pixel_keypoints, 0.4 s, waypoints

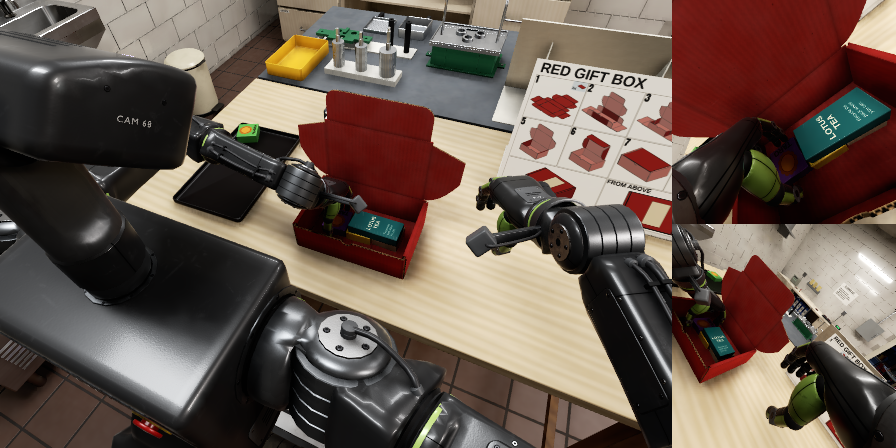R 242 2 611, 5 41 91, -9 -91 42, 61, tips 15 9 124, 21 85 125, 4 85 125, -13 85 121, -28 87 109. L 2 -12 877, 5 63 77, -39 72 -57, 69, tips 15 -5 124, 23 -88 125, 7 -88 125, -10 -41 66, -21 -38 65. Base. Camera 1549, -5 -63 -77

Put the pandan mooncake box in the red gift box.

R682444500660539499646465502t500500500i500500500m500501500r500500500l501499500 L475383427472470435488431434t500500500i500500500m500499500r500500500l500500497 B500500500
